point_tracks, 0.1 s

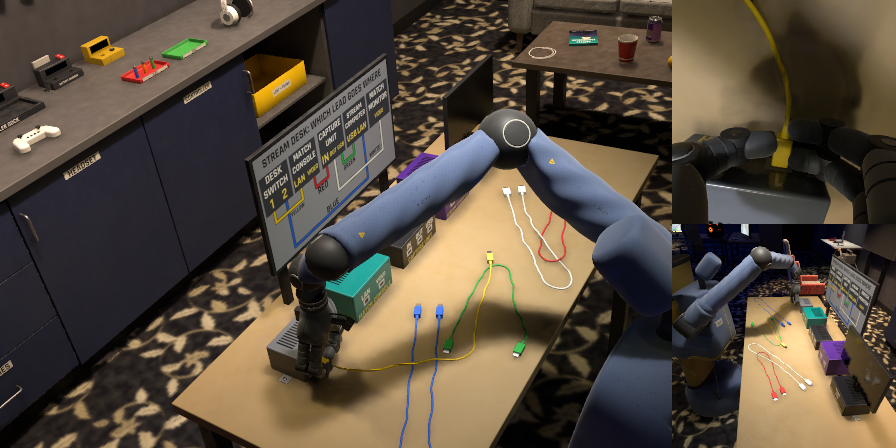R -23 308 1660, 13 80 58, -45 57 -69, 8, tips 0 -17 158, 15 12 159, -15 14 160. Base. Camera 2022, -13 -81 -57
0: (316.9, 323.5, 1.590)
1: (327.5, 358.9, 1.670)
2: (321.6, 367.7, 1.650)
3: (0.000, -0.017, 0.158)
4: (0.015, 0.012, 0.159)
5: (-0.015, 0.014, 0.160)
base: (0.000, 0.000, 0.000)

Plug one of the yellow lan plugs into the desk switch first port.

0: (314.8, 322.3, 1.593)
1: (324.7, 358.8, 1.670)
2: (320.5, 365.2, 1.656)
3: (0.000, -0.003, 0.149)
4: (0.015, 0.002, 0.154)
5: (-0.015, 0.000, 0.153)
